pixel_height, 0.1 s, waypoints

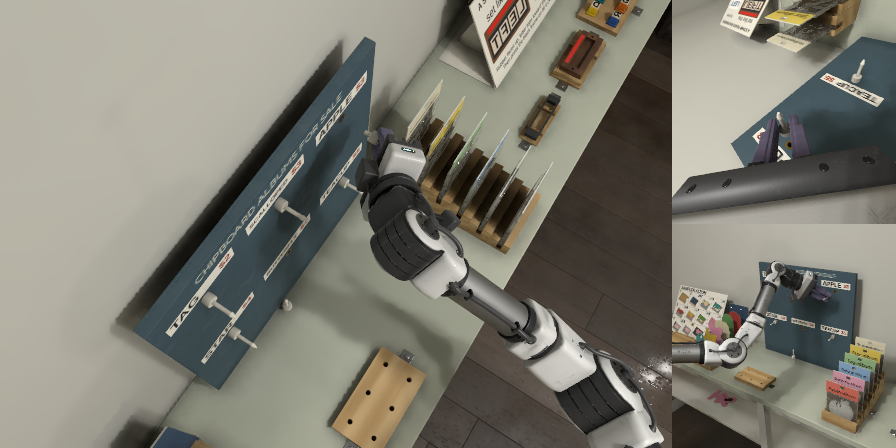R 64 776 436, -7 49 87, -30 82 -49, 16. Base. Camera 1162, 0 93 37, 100 0 0

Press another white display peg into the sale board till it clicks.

R368133390501501501484 B500500500
